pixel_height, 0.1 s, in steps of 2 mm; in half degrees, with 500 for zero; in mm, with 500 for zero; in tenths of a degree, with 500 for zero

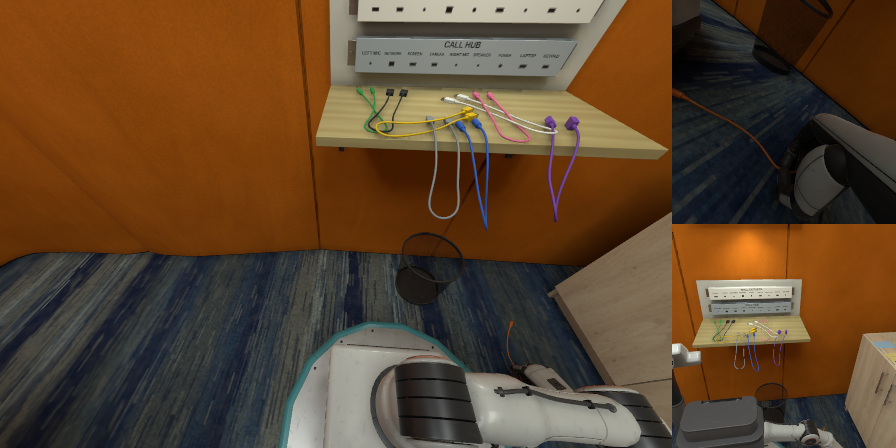R 724 1101 122, -5 100 3, -17 -4 98, 0, tips 24 58 155, 27 75 157, 9 61 101, -14 57 90, -30 57 81. Base. Camera 1099, 0 74 67, 100 0 0

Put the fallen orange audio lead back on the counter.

R517384003500500500500t501509495i502490495m500500496r500500496l501501498 B500500500
